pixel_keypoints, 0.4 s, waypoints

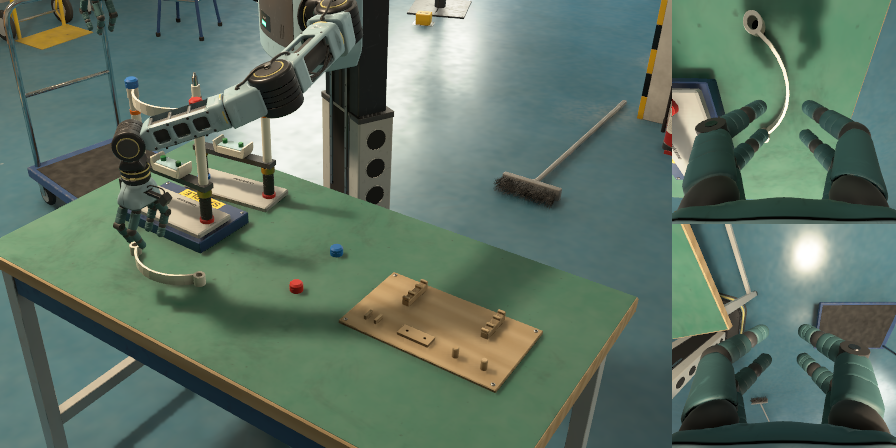R -653 -549 2294, 0 85 52, -70 -37 60, 29, tips 18 -23 131, 19 23 131, -19 23 131, -19 -22 131. L -404 21 1750, 1 84 54, -58 44 -68, 36, tips 19 26 131, 19 -26 131, -19 -26 131, -19 26 131. Base. Camera 1787, 0 -85 -52

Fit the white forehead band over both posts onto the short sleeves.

R259143500271207499260200501i500500500m500500500r500500500 L304462509302543508321526508t500500500i500500500m500501499r500500499 B500500500
